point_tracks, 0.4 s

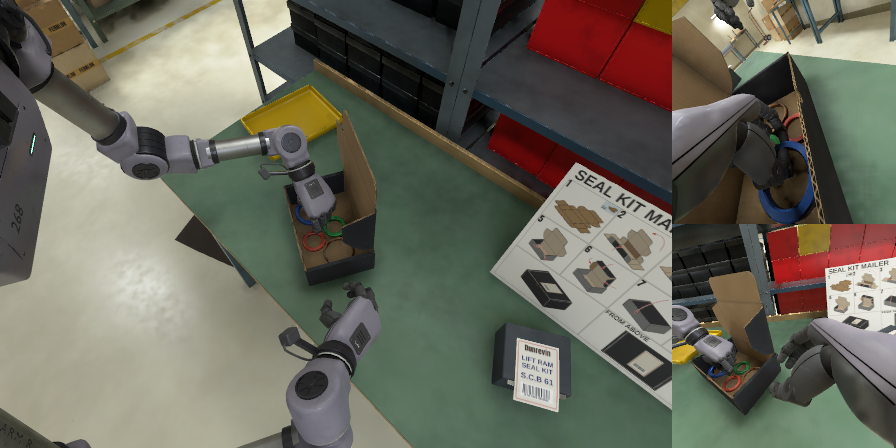R 6 135 698, -26 -17 95, 84 -52 14, 29, tips 15 25 124, 23 70 125, 5 69 125, -13 69 122, -33 70 109. L -51 2 966, 8 56 83, -50 -69 52, 0, tips 15 -34 108, 21 -53 109, 5 -45 63, -12 -43 56, -28 -40 51. Base. Camera 841, -6 -52 -85
0: (359.5, 324.7, 0.584)
1: (326.7, 304.4, 0.694)
2: (349.4, 289.5, 0.701)
3: (0.015, 0.025, 0.124)
4: (0.023, 0.070, 0.125)
5: (0.005, 0.069, 0.125)
6: (-0.013, 0.069, 0.122)
7: (-0.033, 0.070, 0.109)
10: (308.2, 194.4, 0.866)
11: (313.0, 220.9, 0.971)
12: (316.8, 226.4, 0.960)
13: (0.015, -0.034, 0.108)
14: (0.021, -0.053, 0.109)
15: (0.005, -0.045, 0.063)
16: (-0.012, -0.043, 0.056)
17: (-0.028, -0.040, 0.051)
base: (0.000, 0.000, 0.000)

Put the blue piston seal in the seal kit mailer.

0: (359.7, 324.7, 0.584)
1: (326.8, 304.4, 0.694)
2: (349.6, 289.4, 0.701)
4: (0.022, 0.070, 0.125)
7: (-0.032, 0.070, 0.109)
10: (309.2, 198.9, 0.883)
11: (314.0, 224.4, 0.988)
12: (317.7, 229.8, 0.978)
13: (0.015, -0.033, 0.108)
14: (0.021, -0.054, 0.110)
17: (-0.027, -0.040, 0.051)
